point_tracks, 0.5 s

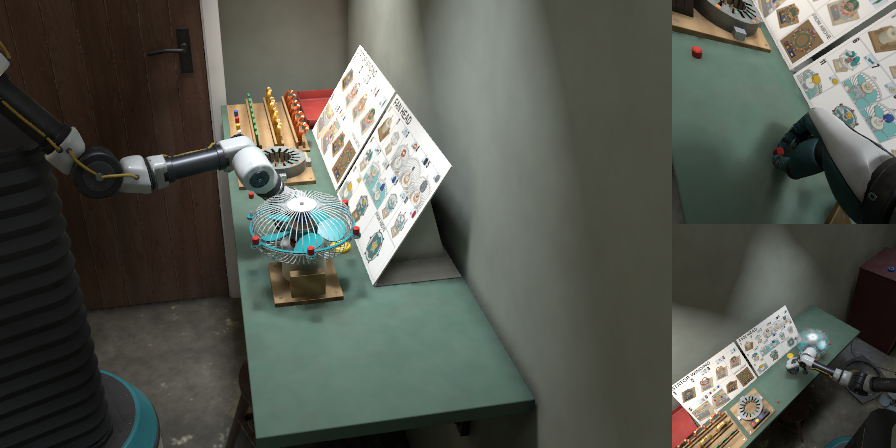R -113 10 1652, 1 87 50, 66 -38 65, 3, tips 15 33 125, 16 58 126, 6 44 75, -10 40 66, -21 39 59. Base. Camera 848, -1 -87 -50
0: (284.3, 181.2, 1.592)
1: (283.2, 229.0, 1.644)
2: (290.2, 225.2, 1.659)
3: (0.015, 0.033, 0.125)
4: (0.016, 0.058, 0.126)
5: (0.006, 0.044, 0.075)
6: (-0.010, 0.040, 0.066)
7: (-0.021, 0.039, 0.059)
base: (0.000, 0.000, 0.000)

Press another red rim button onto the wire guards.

0: (283.8, 173.9, 1.582)
1: (283.2, 221.9, 1.636)
2: (289.2, 218.7, 1.649)
3: (0.016, 0.044, 0.121)
4: (0.017, 0.047, 0.122)
5: (0.006, 0.044, 0.070)
6: (-0.010, 0.040, 0.061)
7: (-0.020, 0.039, 0.055)
